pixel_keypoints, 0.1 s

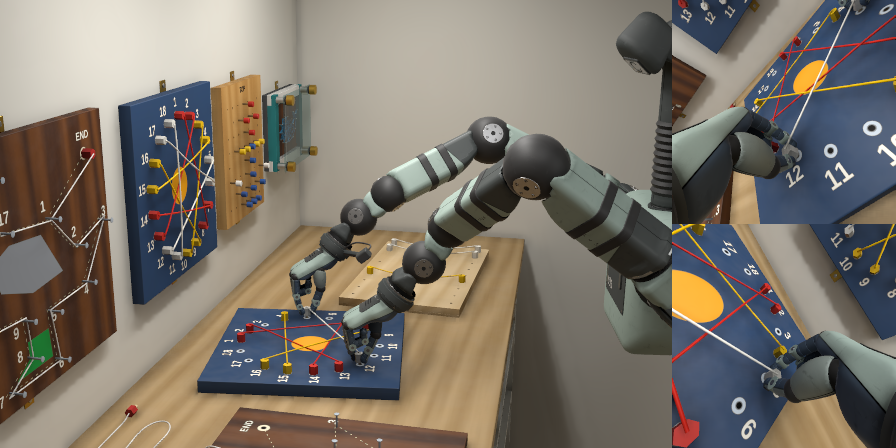R -57 161 1714, -3 97 23, -99 0 -15, 1, tips 14 29 105, 18 48 106, 6 37 53, -8 36 47. L 42 222 1507, -2 95 31, 100 3 -3, 0, tips 5 -34 103, 17 -49 106, 6 -38 52, -9 -36 47. Base. Camera 1482, -1 -96 -27

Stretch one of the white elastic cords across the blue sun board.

R472537500474627500466627501t505521492i499482492m500500500r500500500 L525598500529697499518696498t510485495i499518493m500500500r500500500
